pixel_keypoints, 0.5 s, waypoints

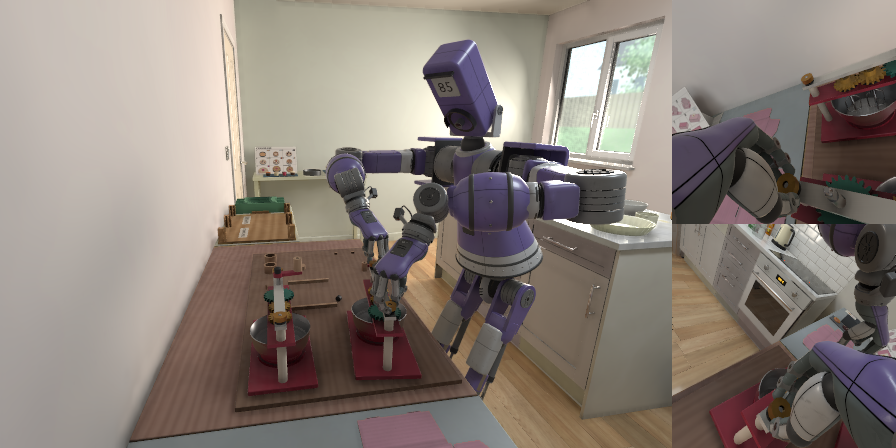R 101 99 969, 0 96 29, 51 25 -82, 18, tips 14 30 124, 25 63 125, 6 63 125, -10 40 62. L 111 162 749, 1 96 27, 74 -19 65, 19, tips 16 -30 124, 24 -64 125, 6 -64 125, -10 -41 61. Base. Camera 542, 0 -96 -28

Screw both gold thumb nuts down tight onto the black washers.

R539489501539551495537557506t503515496i498492498m500491497r500501495 L555534499559617481548617516t501487496i499508498m500506498r500499496 B500500500
